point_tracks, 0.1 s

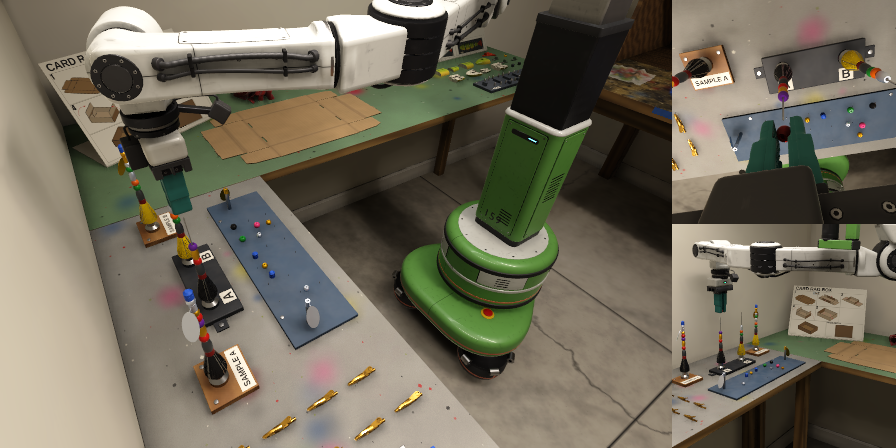R -240 -34 604, 0 76 65, -54 -55 64, 13. Base. Camera 1447, 0 -76 -65
0: (154.9, 128.4, 0.525)
1: (181.0, 206.0, 0.593)
2: (174.9, 195.0, 0.614)
base: (0.000, 0.000, 0.000)

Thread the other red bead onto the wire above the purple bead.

0: (157.4, 136.3, 0.532)
1: (181.7, 209.9, 0.604)
2: (178.0, 203.2, 0.617)
